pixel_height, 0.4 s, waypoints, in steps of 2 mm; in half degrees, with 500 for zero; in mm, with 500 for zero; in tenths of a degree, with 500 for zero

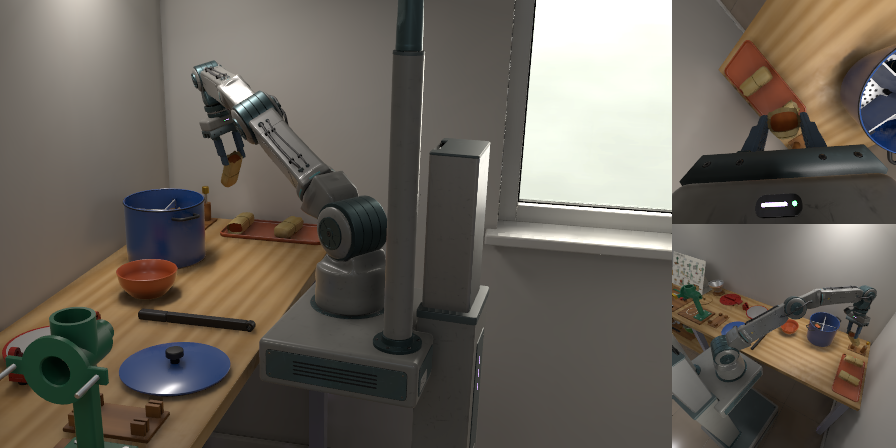R -269 505 2121, 25 97 6, -74 23 -63, 44. Base. Camera 1590, 0 31 95, 100 -1 0

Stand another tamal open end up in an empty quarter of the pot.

R215148558490443478490 B500500500
